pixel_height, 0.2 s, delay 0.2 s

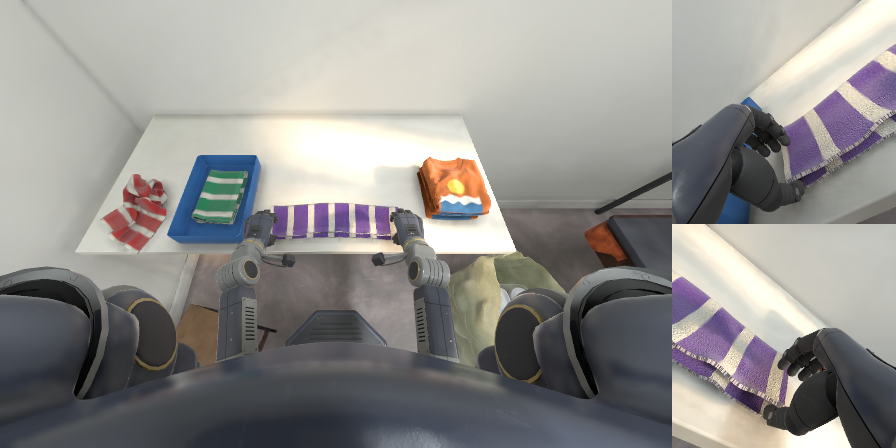R 185 631 319, -1 93 38, 0 -38 93, 44, tips 15 17 125, 21 76 125, 4 76 126, -13 77 122, -28 79 109. L -197 631 315, 0 93 38, 0 38 -93, 44, tips 15 -17 125, 21 -76 125, 4 -76 126, -12 -77 122, -28 -79 109. Base. Head 0 62. Camera 666, 0 88 47, 100 0 0

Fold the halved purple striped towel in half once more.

R394230039500500500501t500500500i500500500m500500500l500500500 L272231038500500500501t500500500i500500500m500500500r500500500l501500501 B500500500
